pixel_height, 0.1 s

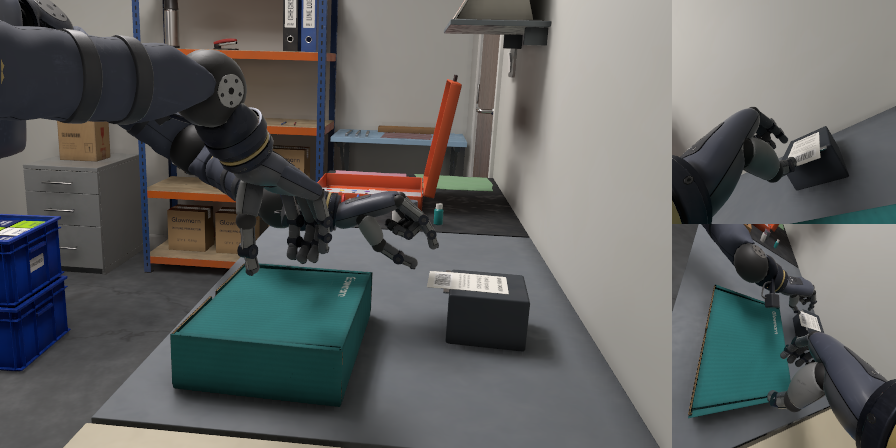R -65 224 733, 0 100 0, 64 0 77, 55, tips 15 12 124, 21 82 126, 4 82 125, -13 83 122, -27 84 110. L 132 270 927, 71 68 -16, -69 72 -1, 14, tips 15 -26 124, 15 -67 125, 6 -43 74, -10 -40 66, -21 -39 59. Base. Camera 386, 1 24 97, 100 -3 0

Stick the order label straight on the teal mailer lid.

R274255162500500500499t500500500i500500500m500499500r500500500l500499500 L421258105500500500499t500500500i500500500m500500500r500500499l500500499 B500500500
